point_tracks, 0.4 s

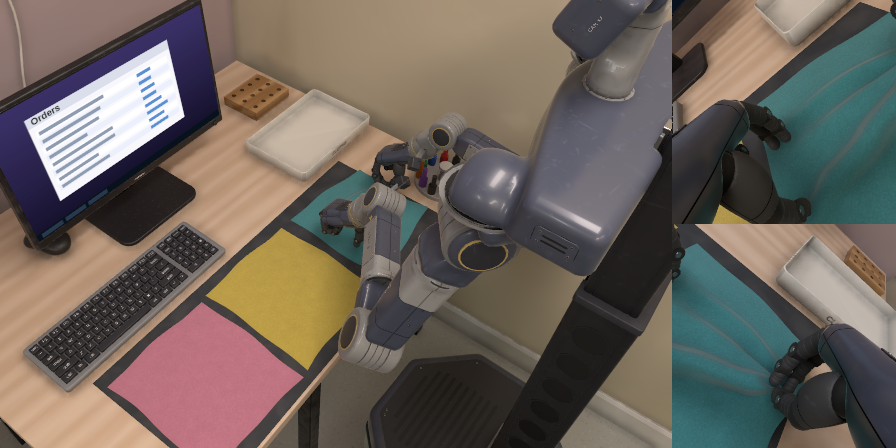R 125 -93 1538, -7 70 71, -86 -40 32, 0, tips 15 44 122, 24 58 124, 6 57 124, -10 43 56, -22 42 51. L 19 22 1449, -1 63 78, 74 53 -42, 60, tips 15 -9 124, 23 -84 125, 6 -84 125, -10 -40 66, -21 -39 60. Base. Camera 1843, 4 -67 -74
0: (392.4, 146.3, 1.454)
1: (389.5, 186.5, 1.535)
2: (382.3, 183.3, 1.542)
3: (0.015, 0.044, 0.122)
4: (0.024, 0.058, 0.124)
5: (0.006, 0.057, 0.124)
6: (-0.010, 0.043, 0.056)
7: (-0.022, 0.042, 0.051)
10: (344.2, 198.2, 1.356)
11: (356.3, 241.8, 1.432)
12: (330.5, 223.4, 1.466)
13: (0.015, -0.009, 0.124)
14: (0.023, -0.084, 0.125)
15: (0.006, -0.084, 0.125)
16: (-0.010, -0.040, 0.066)
17: (-0.021, -0.039, 0.060)
base: (0.000, 0.000, 0.000)

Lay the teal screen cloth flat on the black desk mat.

3: (0.017, 0.057, 0.117)
4: (0.022, 0.051, 0.122)
5: (0.005, 0.051, 0.121)
6: (-0.010, 0.043, 0.055)
7: (-0.021, 0.042, 0.051)
10: (345.0, 201.4, 1.365)
11: (356.9, 244.4, 1.442)
12: (331.4, 226.2, 1.475)
13: (0.015, -0.010, 0.124)
14: (0.023, -0.084, 0.126)
